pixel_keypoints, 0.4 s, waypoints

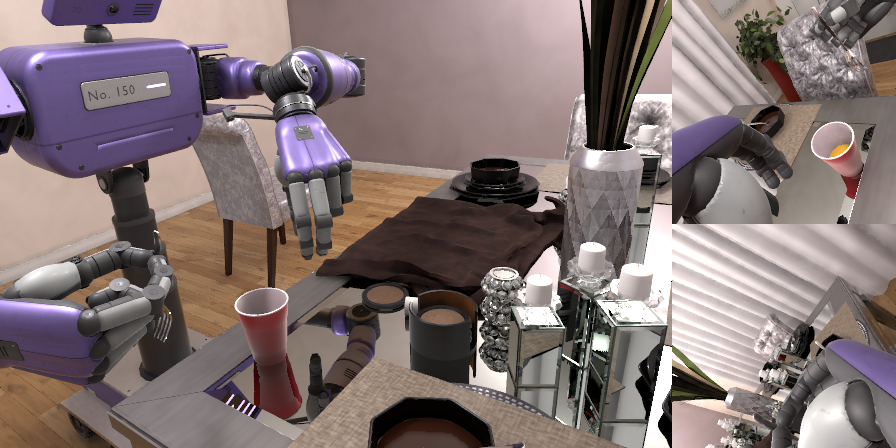R -250 52 689, 59 -43 69, 80 41 -44, 0, tips 28 67 196, 32 92 198, 12 77 115, -18 73 103, -38 71 93. L -60 23 998, 9 94 34, -29 -30 91, 97, tips 27 -21 218, 42 -144 220, 11 -144 220, -17 -71 114, -37 -69 103. Camera 568, -8 -93 -37

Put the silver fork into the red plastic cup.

R313578594375516583384524584t501503499i501496497m500500500r500500500l501500500 L490411574487480567504502583t500496500i500503500m500504500r500500499l501500499
